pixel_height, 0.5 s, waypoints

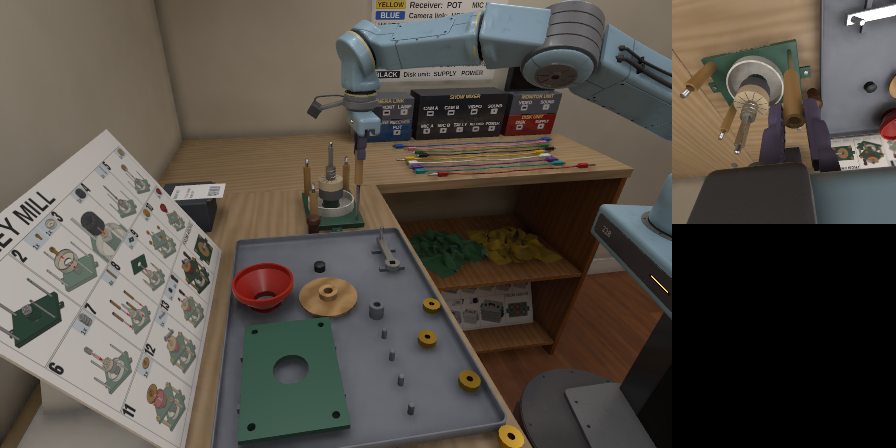R 50 272 778, 0 100 0, 19 0 -98, 17. Camera 451, 0 50 86, 100 0 0

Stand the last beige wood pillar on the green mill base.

R357178112500500501496
